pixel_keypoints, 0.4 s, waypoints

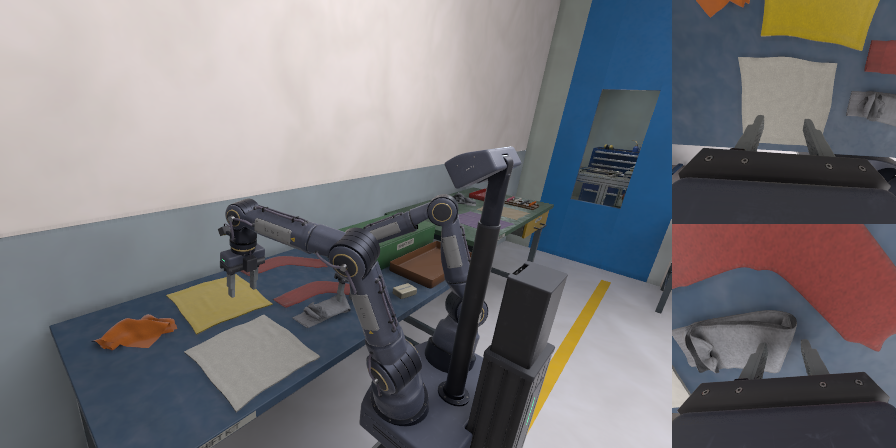R 36 272 1318, -18 95 24, 78 -1 63, 48. L -259 178 984, -11 91 39, 71 -20 68, 56. Base. Camera 1523, 6 -94 -33

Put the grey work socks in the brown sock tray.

R515568504502614504515610504 L407537500 B500500500
